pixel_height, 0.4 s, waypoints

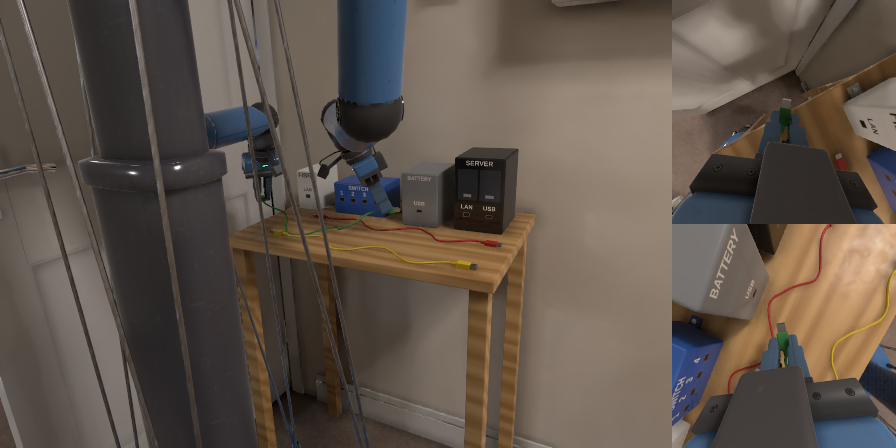R 92 298 1040, 41 91 3, 7 0 -100, 15. L -213 302 1218, -15 91 38, 93 0 36, 15. Base. Camera 369, -2 31 95, 100 6 0

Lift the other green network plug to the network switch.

R362196079500450501486 L269187080500547499486
